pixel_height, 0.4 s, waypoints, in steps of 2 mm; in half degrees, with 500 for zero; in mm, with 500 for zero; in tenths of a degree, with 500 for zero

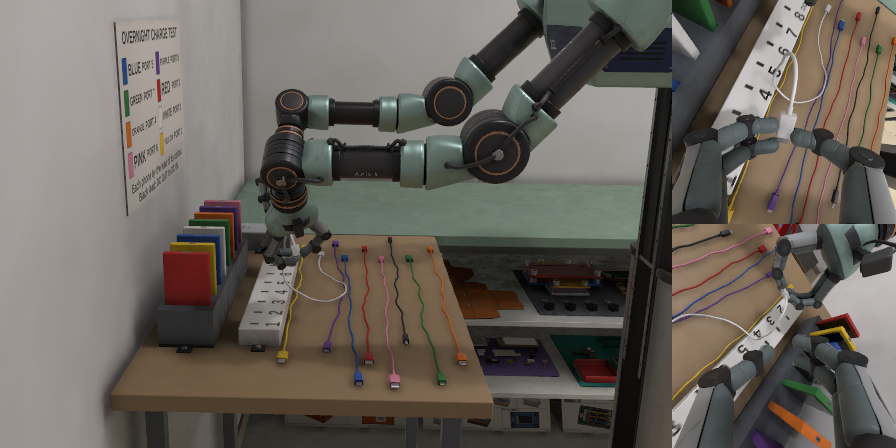R -104 360 1372, -7 69 -72, -60 -61 -53, 20, tips 0 -19 146, 12 18 146, -12 18 146. L -64 420 1257, 5 84 54, 93 -24 29, 10, tips 0 15 129, 12 -13 130, -12 -12 130. Base. Camera 1398, 0 27 96, 100 -1 0

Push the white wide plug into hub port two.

R271211518500500500499t500500500i500500500m500500500 L297234500525495496490t500492496i500507497m500505498 B500500500
